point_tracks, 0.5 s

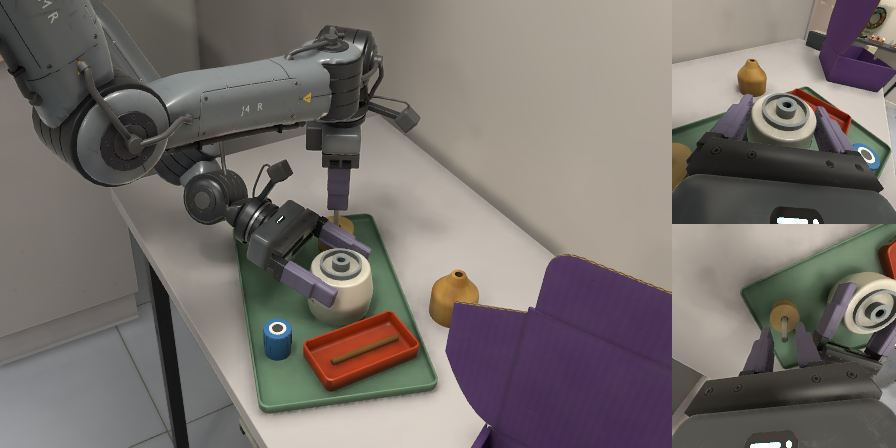R 2 -44 1045, -4 79 61, 1 61 -79, 32. L 11 65 967, 84 49 -22, -49 52 -70, 84. Base. Camera 704, 4 -79 -61
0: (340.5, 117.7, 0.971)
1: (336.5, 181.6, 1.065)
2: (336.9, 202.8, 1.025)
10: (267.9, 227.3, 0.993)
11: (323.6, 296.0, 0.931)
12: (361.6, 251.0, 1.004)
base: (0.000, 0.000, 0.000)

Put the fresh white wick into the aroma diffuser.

0: (340.8, 117.4, 0.971)
1: (336.9, 186.8, 1.055)
2: (337.1, 196.9, 1.035)
10: (267.9, 227.3, 0.993)
11: (326.0, 293.2, 0.935)
12: (359.4, 253.7, 0.999)
